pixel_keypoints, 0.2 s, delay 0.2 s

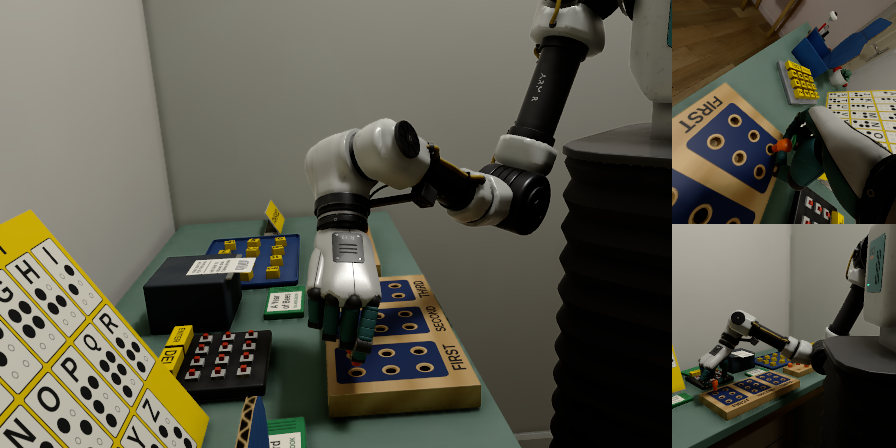R 18 146 615, -8 96 26, 11 27 -96, 8, tips 18 30 107, 18 62 108, 6 45 65, -10 42 58, -22 41 53. Base. Camera 365, -6 -96 -27

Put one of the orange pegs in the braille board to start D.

R525560506514703499516716512t500503498i501495498m500499500r500500500l500500500 B500500500
